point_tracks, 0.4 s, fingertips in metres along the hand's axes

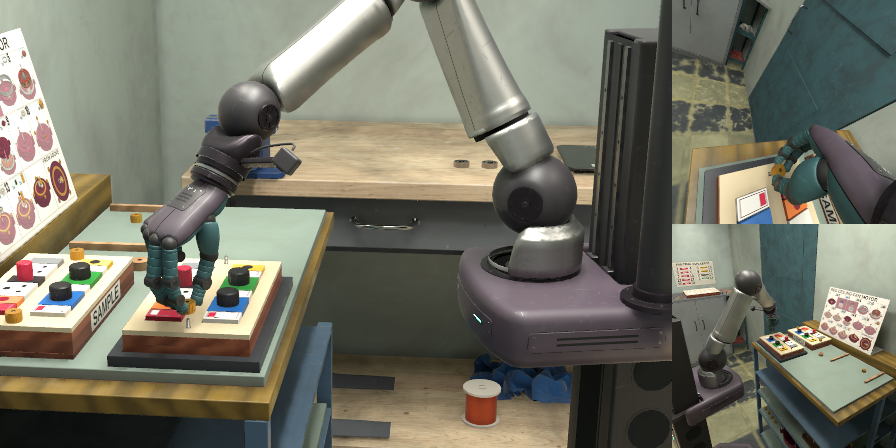R -178 88 1274, -1 96 29, -72 20 -67, 11, tips 15 33 124, 24 60 126, 6 58 125, -10 42 56, -22 42 51. Base. Camera 547, 0 -96 -29
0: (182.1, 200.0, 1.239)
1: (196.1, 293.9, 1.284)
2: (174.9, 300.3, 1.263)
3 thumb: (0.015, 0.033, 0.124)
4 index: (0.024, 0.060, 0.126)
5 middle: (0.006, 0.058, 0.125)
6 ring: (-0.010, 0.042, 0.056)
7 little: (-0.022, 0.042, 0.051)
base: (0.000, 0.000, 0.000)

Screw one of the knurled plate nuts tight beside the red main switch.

0: (182.3, 202.2, 1.239)
1: (192.7, 297.2, 1.280)
2: (179.1, 301.3, 1.267)
3 thumb: (0.016, 0.046, 0.120)
4 index: (0.022, 0.053, 0.123)
5 middle: (0.006, 0.052, 0.122)
6 ring: (-0.011, 0.042, 0.056)
7 little: (-0.021, 0.041, 0.052)
